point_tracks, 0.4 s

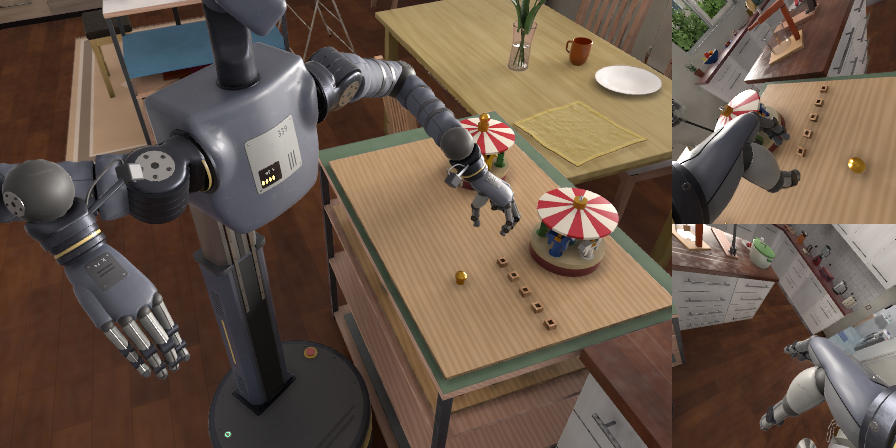R -240 141 720, 5 74 67, 76 40 -51, 96, tips 15 -12 123, 21 106 124, 4 106 125, -13 107 122, -28 104 102. L 367 2 1313, 4 76 65, -92 -23 33, 48, tips 16 -15 125, 24 -78 126, 6 -78 126, -10 -40 66, -21 -39 60. Base. Camera 1903, -5 -74 -67
0: (121.5, 268.1, 0.640)
1: (124.6, 310.0, 0.750)
2: (177.6, 354.9, 0.691)
3: (0.015, -0.012, 0.123)
4: (0.021, 0.106, 0.124)
5: (0.004, 0.106, 0.125)
6: (-0.013, 0.107, 0.122)
7: (-0.028, 0.104, 0.102)
10: (497.3, 183.4, 1.235)
11: (475.5, 220.7, 1.324)
12: (504.4, 227.4, 1.302)
13: (0.016, -0.015, 0.125)
14: (0.024, -0.078, 0.126)
15: (0.006, -0.078, 0.126)
16: (-0.010, -0.040, 0.066)
17: (-0.021, -0.039, 0.060)
base: (0.000, 0.000, 0.000)

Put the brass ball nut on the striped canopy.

0: (121.0, 268.3, 0.640)
1: (124.3, 310.1, 0.750)
2: (177.2, 355.0, 0.691)
10: (472.5, 217.8, 1.239)
11: (452.4, 252.3, 1.330)
12: (481.1, 259.2, 1.308)
